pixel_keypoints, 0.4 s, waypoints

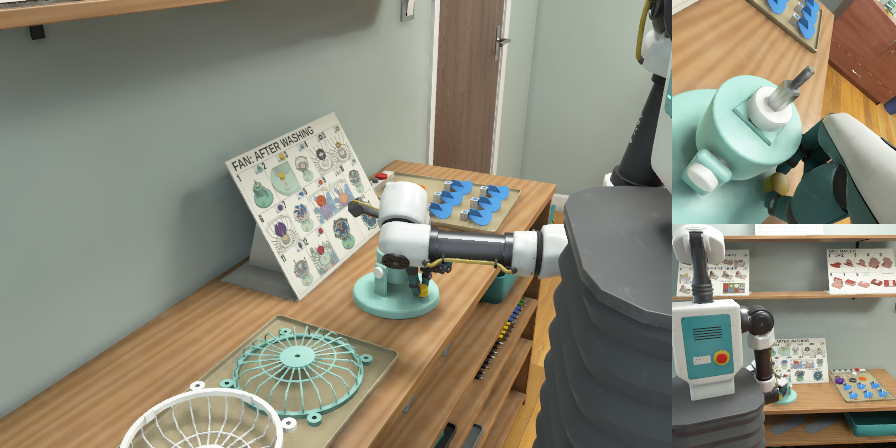R 159 113 1149, 2 91 41, 57 -35 74, 9, tips 15 30 125, 15 63 125, 7 45 63, -10 43 56, -22 42 51. Base. Camera 627, -2 -91 -41

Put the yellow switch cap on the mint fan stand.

R586505501581596504586589499t501516495i502485495r500499500l501500501 B500500500
